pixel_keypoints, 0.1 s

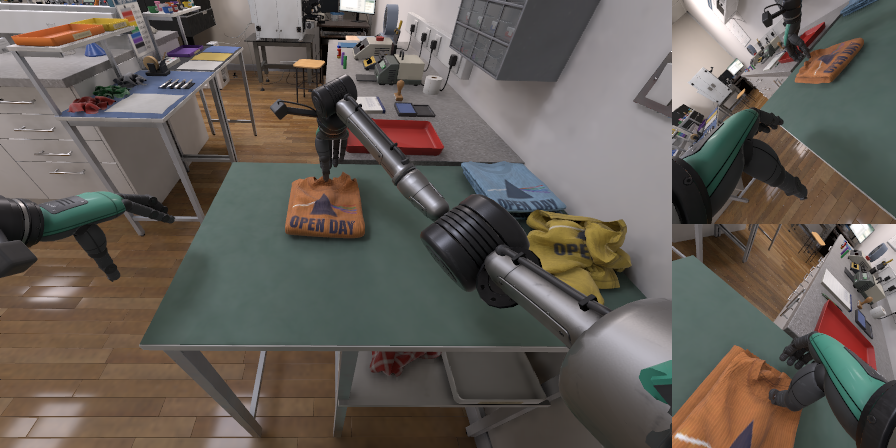R -27 -136 677, -1 78 62, -6 -62 78, 48, tips 14 15 125, 21 78 126, 4 79 125, -12 78 121, -28 81 109. L -327 33 453, 8 55 83, -42 77 -48, 96, tips 15 12 123, 21 -106 124, 5 -107 126, -12 -107 122, -28 -104 102. Base. Head -14 38. Camera 1326, 2 -72 -69

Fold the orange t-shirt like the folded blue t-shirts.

R488350512489432507488411515t500500500i500500500m500500500r500500500l500500500 L244460501t500500500i500500500m500500500r500499500l500500501 B500500500
